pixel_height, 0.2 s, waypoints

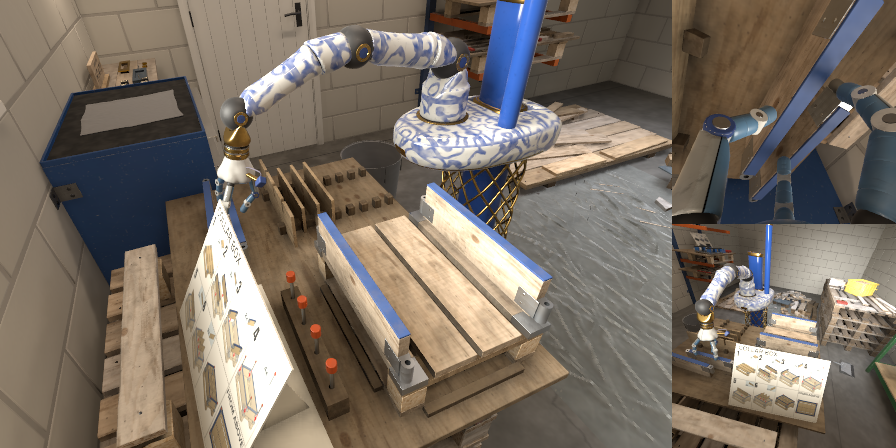R -288 565 829, -19 98 -8, -91 -20 -35, 83, tips 0 -17 147, 57 33 147, -57 33 147. Base. Camera 823, -3 60 80, 100 4 0

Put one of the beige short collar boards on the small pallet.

R237214237500500500501i500500500m500500500
